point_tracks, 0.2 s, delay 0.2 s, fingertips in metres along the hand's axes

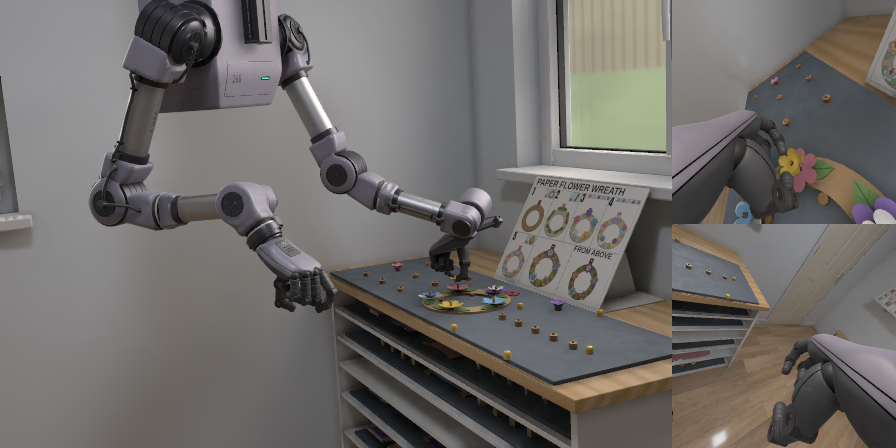R -55 156 1388, 7 98 16, 85 2 -52, 22, tips 15 21 109, 23 73 110, 5 43 74, -11 40 66, -27 37 59. L 293 140 1979, 7 98 16, 51 10 -85, 11, tips 16 -28 108, 22 -65 109, 5 -43 68, -12 -41 61, -27 -39 55. Base. Camera 519, -7 -98 -16
0: (298.1, 245.0, 1.369)
1: (293.5, 311.5, 1.399)
2: (313.8, 313.5, 1.377)
3 thumb: (0.015, 0.021, 0.109)
4 index: (0.023, 0.073, 0.110)
5 middle: (0.005, 0.043, 0.074)
6 ring: (-0.011, 0.040, 0.066)
7 little: (-0.027, 0.037, 0.059)
10: (450.5, 232.1, 1.959)
11: (456.9, 280.6, 1.965)
12: (448.9, 278.5, 1.992)
13 thumb: (0.016, -0.028, 0.108)
14 index: (0.022, -0.065, 0.109)
15 middle: (0.005, -0.043, 0.068)
16 ring: (-0.012, -0.041, 0.061)
17 little: (-0.027, -0.039, 0.055)
base: (0.000, 0.000, 0.000)

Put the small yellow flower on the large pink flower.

0: (298.2, 244.9, 1.369)
1: (293.6, 311.4, 1.399)
2: (313.8, 313.4, 1.377)
4 index: (0.023, 0.072, 0.110)
6 ring: (-0.011, 0.040, 0.065)
7 little: (-0.027, 0.038, 0.059)
10: (450.8, 233.5, 1.960)
11: (457.0, 281.9, 1.966)
12: (449.6, 280.0, 1.991)
13 thumb: (0.016, -0.029, 0.108)
14 index: (0.023, -0.063, 0.108)
15 middle: (0.005, -0.043, 0.069)
16 ring: (-0.011, -0.041, 0.062)
17 little: (-0.027, -0.038, 0.056)
